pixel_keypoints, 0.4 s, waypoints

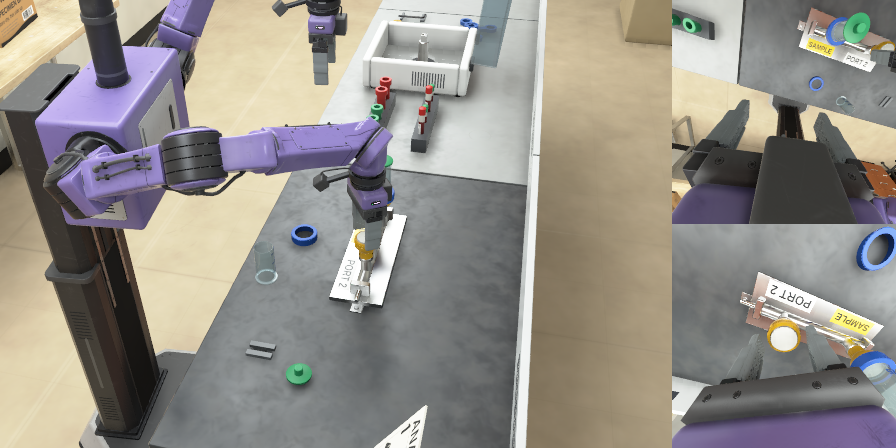R 60 18 1417, 1 79 62, -31 -58 75, 59. L -23 -327 1500, 2 79 62, -14 61 -78, 94. Base. Camera 1016, -2 -79 -62

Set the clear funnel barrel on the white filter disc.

R510422491520514492501482490 L487183500 B500500500
